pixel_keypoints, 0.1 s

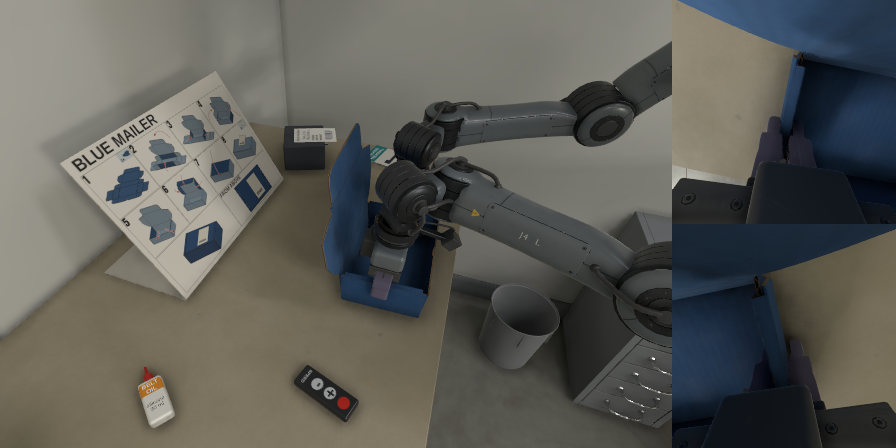R 144 1 858, -4 72 70, 29 -66 69, 14. L 79 113 676, -10 76 64, 28 -59 75, 9. Base. Camera 582, 2 -75 -66

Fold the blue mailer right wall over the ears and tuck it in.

R572439496562507503564494496 L557524508546592502544604512 B500500500
